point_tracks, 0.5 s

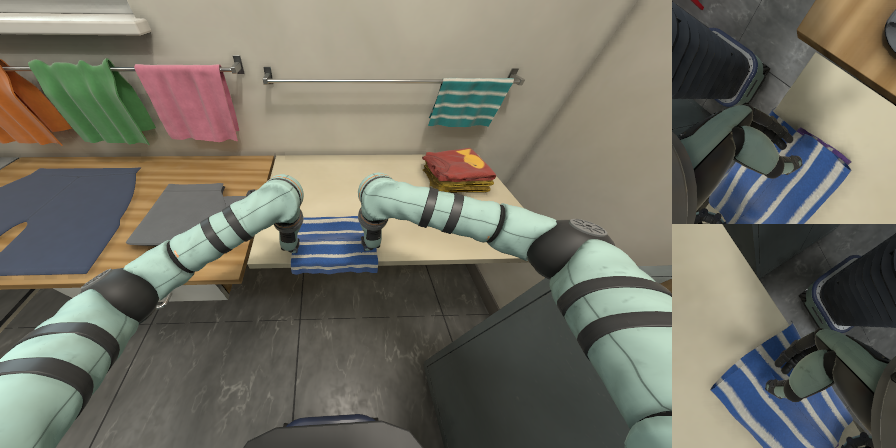R 83 24 615, -14 -10 99, 11 99 11, 19, tips 13 23 104, 18 55 105, 4 55 105. L -113 28 607, 6 -10 99, 7 -99 -11, 20, tips 13 -23 104, 18 -55 105, 4 -56 106. Base. Head -3 34. Camera 1272, 1 -67 -74
0: (380.0, 238.8, 0.497)
1: (364.4, 224.5, 0.613)
2: (365.7, 238.6, 0.617)
3: (0.013, 0.023, 0.104)
4: (0.018, 0.055, 0.105)
5: (0.004, 0.055, 0.105)
10: (279.9, 241.7, 0.488)
11: (293.7, 226.2, 0.605)
12: (293.0, 240.6, 0.609)
13: (0.013, -0.023, 0.104)
14: (0.018, -0.055, 0.105)
15: (0.004, -0.056, 0.106)
base: (0.000, 0.000, 0.000)
head: (-0.050, 0.601)

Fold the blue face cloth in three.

0: (381.3, 243.3, 0.492)
1: (365.1, 223.4, 0.606)
2: (367.0, 244.6, 0.614)
3: (0.013, 0.011, 0.104)
4: (0.018, 0.067, 0.105)
5: (0.004, 0.067, 0.105)
10: (279.5, 246.2, 0.483)
11: (293.9, 225.2, 0.597)
12: (292.8, 246.6, 0.605)
13: (0.013, -0.011, 0.104)
14: (0.018, -0.066, 0.105)
15: (0.004, -0.067, 0.105)
